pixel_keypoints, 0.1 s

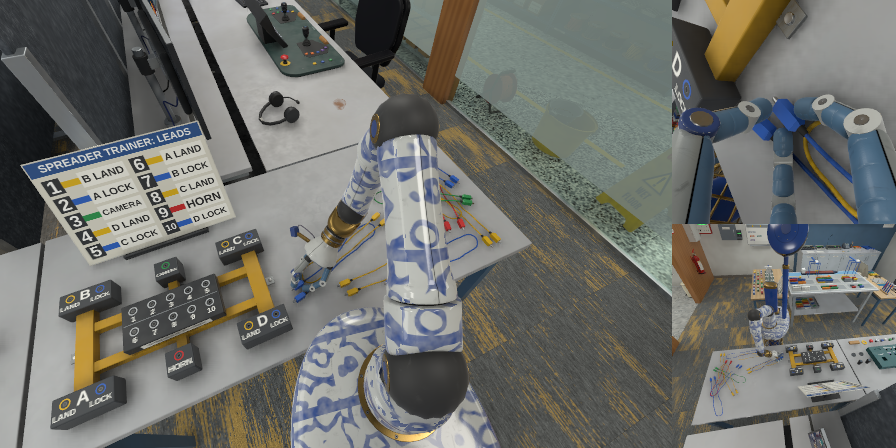R -97 158 826, -55 77 32, 55 5 83, 22, tips 0 -20 146, 17 9 146, -17 9 146. Base. Camera 1583, 0 -58 -81

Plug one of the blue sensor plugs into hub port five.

R488538503457588500470585508t500500500i500501500m500501500
